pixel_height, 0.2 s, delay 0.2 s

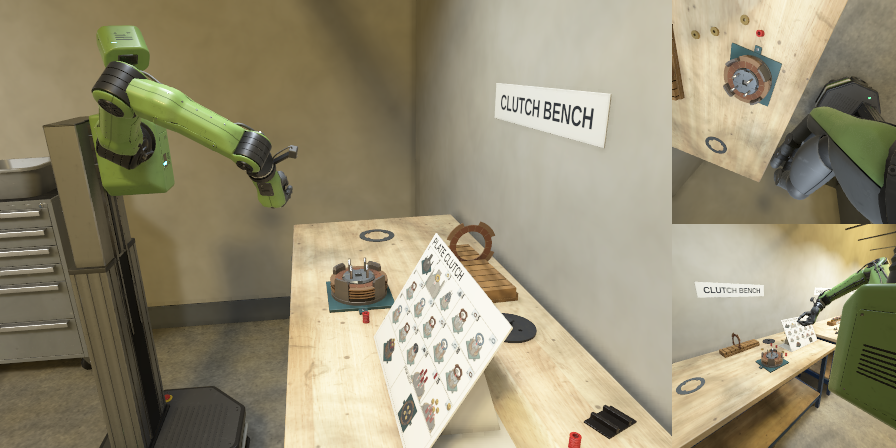R -142 294 1195, 17 10 98, -4 99 -9, 0, tips 15 37 121, 25 51 126, 5 49 125, -10 43 56. Base. Camera 646, -2 32 95, 100 5 0

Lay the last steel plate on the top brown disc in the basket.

R284186353500500500500t503524490i496487494m499489493r500499500 B500500575
